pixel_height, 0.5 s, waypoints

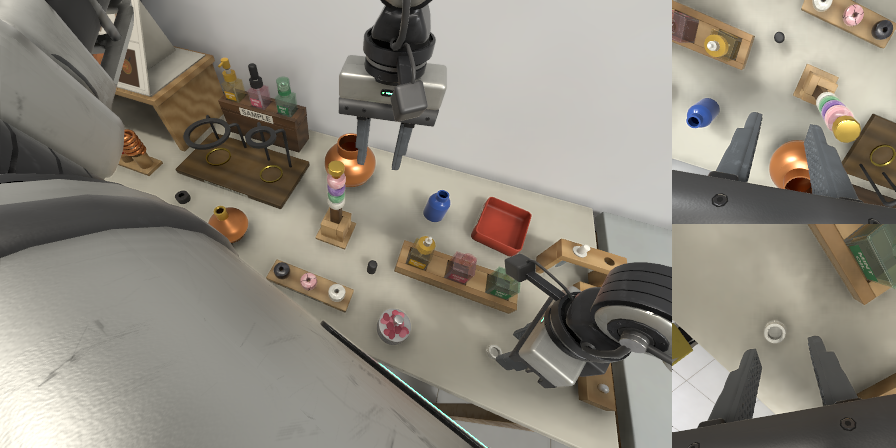R 268 446 67, 0 100 0, 74 0 68, 42. L 62 278 293, 0 100 -5, -97 1 23, 38. Base. Head 37 57. Camera 502, 0 84 54, 100 0 0

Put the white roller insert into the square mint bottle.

R503347048500500500500 L305106271495418500500 B500500500
